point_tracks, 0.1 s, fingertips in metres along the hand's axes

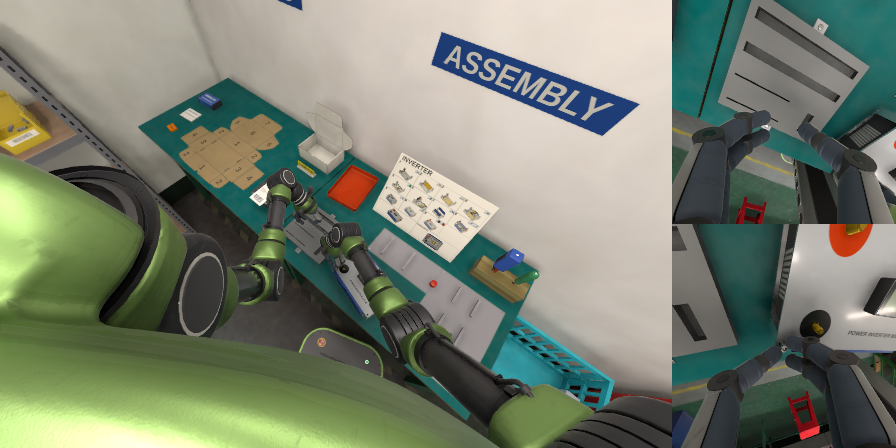R -12 158 976, 4 71 70, 75 45 -49, 2, tips 0 -10 145, 12 10 147, -12 8 146. L -111 -11 998, 1 49 87, 95 27 -16, 30, tips 0 24 146, 12 -23 146, -12 -23 146. Base. Camera 1015, 0 -49 -87
0: (330.5, 243.2, 0.891)
1: (330.0, 261.4, 0.981)
2: (334.1, 264.4, 0.970)
3 thumb: (0.000, -0.010, 0.145)
4 index: (0.012, 0.010, 0.147)
5 middle: (-0.012, 0.008, 0.146)
10: (304.2, 203.6, 0.893)
11: (313.4, 221.8, 0.994)
12: (301.8, 218.6, 1.002)
13 thumb: (0.000, 0.024, 0.146)
14 index: (0.012, -0.023, 0.146)
15 middle: (-0.012, -0.023, 0.146)
base: (0.000, 0.000, 0.000)

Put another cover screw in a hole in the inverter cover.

0: (330.5, 243.2, 0.891)
1: (329.8, 261.3, 0.982)
2: (334.4, 264.6, 0.970)
3 thumb: (0.000, -0.012, 0.146)
4 index: (0.012, 0.011, 0.147)
5 middle: (-0.012, 0.010, 0.146)
10: (304.3, 203.6, 0.893)
11: (313.5, 221.8, 0.994)
12: (301.8, 218.5, 1.001)
13 thumb: (0.000, 0.025, 0.145)
14 index: (0.012, -0.023, 0.147)
15 middle: (-0.012, -0.023, 0.147)
